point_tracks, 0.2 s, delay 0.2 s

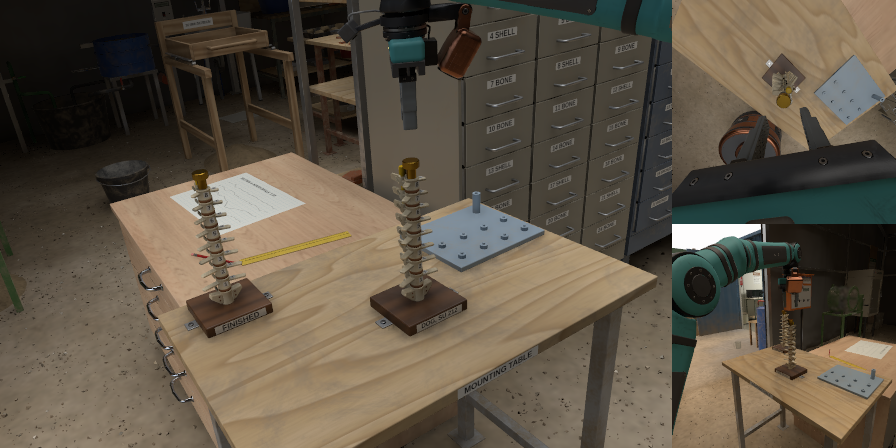R 113 -166 893, 10 89 43, 5 -44 90, 44. Camera 605, -10 -90 -43
0: (404.1, 35.4, 0.841)
1: (409.3, 121.5, 0.865)
2: (406.7, 110.1, 0.922)

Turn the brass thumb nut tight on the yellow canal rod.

0: (403.4, 23.8, 0.835)
1: (408.7, 110.9, 0.858)
2: (406.1, 100.1, 0.915)
